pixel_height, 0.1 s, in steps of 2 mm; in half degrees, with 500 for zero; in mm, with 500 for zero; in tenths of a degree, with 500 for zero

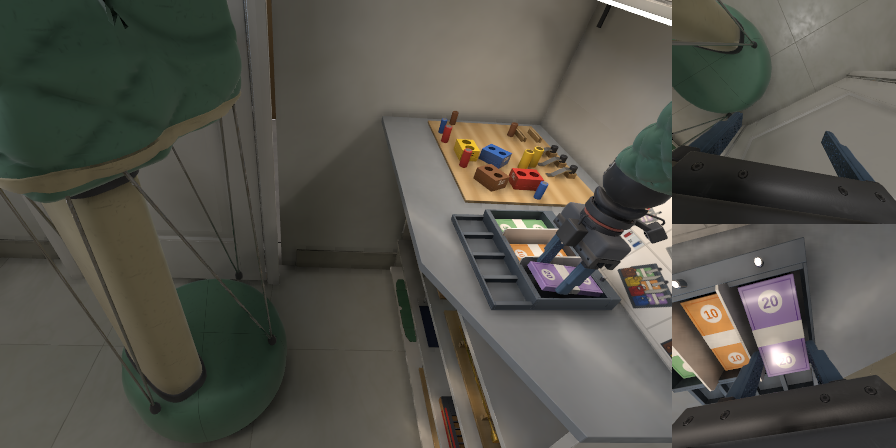R 431 473 443, -15 99 -1, 5 0 -100, 59. L -625 650 909, 0 100 0, -77 0 63, 110. Base. Camera 1306, 5 65 75, 100 -7 0

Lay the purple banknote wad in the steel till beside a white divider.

R552274413500500500490 L109176328 B500500500
